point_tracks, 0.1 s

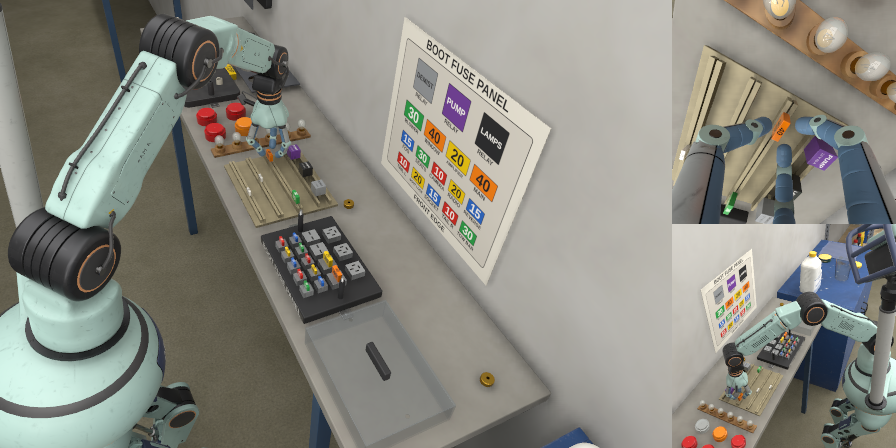R -170 -196 1381, -6 72 69, 90 -26 35, 30, tips 0 -23 146, 20 11 146, -20 12 147. Base. Camera 1753, 7 -72 -69
0: (268.7, 108.5, 1.298)
1: (260.8, 150.3, 1.372)
2: (278.9, 146.2, 1.390)
3: (0.000, -0.023, 0.146)
4: (0.020, 0.011, 0.146)
5: (-0.020, 0.012, 0.147)
base: (0.000, 0.000, 0.000)

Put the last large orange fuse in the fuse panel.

0: (268.7, 111.2, 1.303)
1: (260.9, 152.7, 1.378)
2: (279.0, 148.6, 1.395)
3: (0.000, -0.024, 0.146)
4: (0.019, 0.012, 0.146)
5: (-0.020, 0.012, 0.146)
